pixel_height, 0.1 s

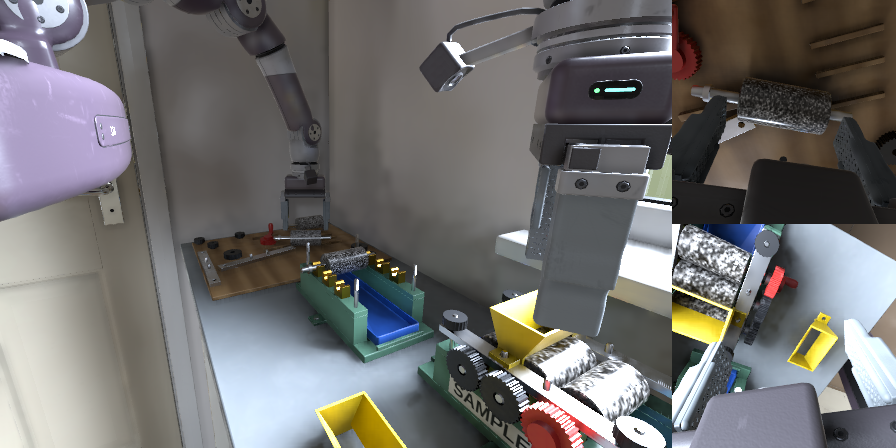R 146 93 204, 0 100 0, -44 0 -90, 94. L -75 240 805, -1 100 -1, 100 1 4, 89. Base. Camera 304, 0 28 96, 100 0 0

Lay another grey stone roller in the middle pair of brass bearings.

R555269212 L305229050500500500500 B500500500
